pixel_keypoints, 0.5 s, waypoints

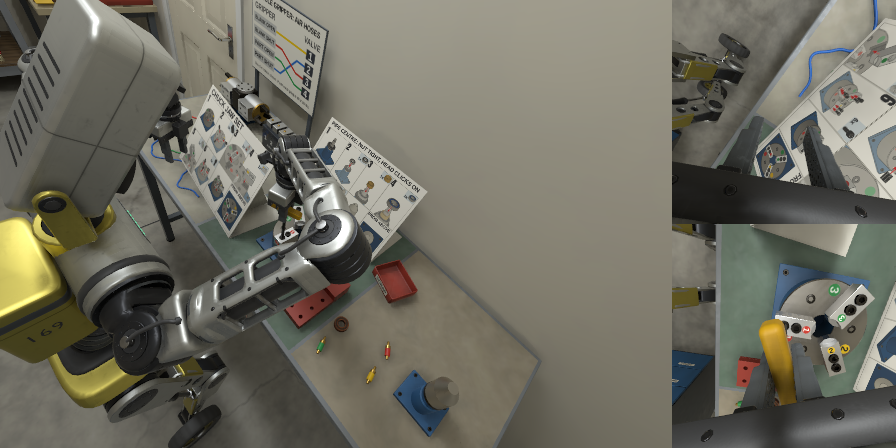R -132 -25 784, -22 62 76, 41 -65 64, 17. L -447 -198 841, -22 62 76, 40 -65 65, 43. Base. Camera 820, 21 -62 -75

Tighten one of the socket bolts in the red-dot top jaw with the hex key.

R453431491448485499451478485 L332336500 B500500500
